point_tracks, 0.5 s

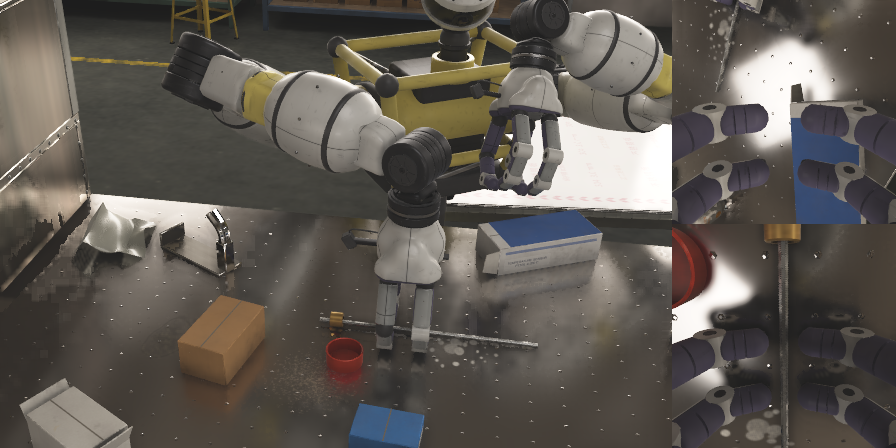R 120 192 1430, -2 86 50, 15 -50 85, 26, tips 29 -26 210, 29 25 210, -29 25 210, -29 -25 210. L 335 -57 1551, -16 99 -1, -19 -2 98, 28, tips 29 27 210, 29 -27 210, -29 -27 210, -29 26 210. Camera 1938, 1 -87 -50
0: (407.6, 275.3, 1.370)
1: (402.4, 340.1, 1.411)
2: (404.5, 324.3, 1.450)
3: (0.029, -0.026, 0.210)
4: (0.029, 0.025, 0.210)
5: (-0.029, 0.025, 0.210)
6: (-0.029, -0.025, 0.210)
10: (521.0, 131.0, 1.551)
11: (506.3, 193.4, 1.574)
12: (516.3, 193.1, 1.527)
13: (0.029, 0.027, 0.210)
14: (0.029, -0.027, 0.210)
15: (-0.029, -0.027, 0.210)
16: (-0.029, 0.026, 0.210)

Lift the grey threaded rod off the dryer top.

0: (407.1, 278.6, 1.373)
1: (402.0, 343.6, 1.414)
2: (404.3, 327.1, 1.454)
3: (0.029, -0.026, 0.211)
4: (0.029, 0.026, 0.210)
5: (-0.029, 0.026, 0.210)
6: (-0.029, -0.026, 0.210)
10: (521.0, 130.9, 1.552)
11: (506.3, 193.3, 1.574)
12: (516.4, 193.0, 1.527)
16: (-0.029, 0.027, 0.210)
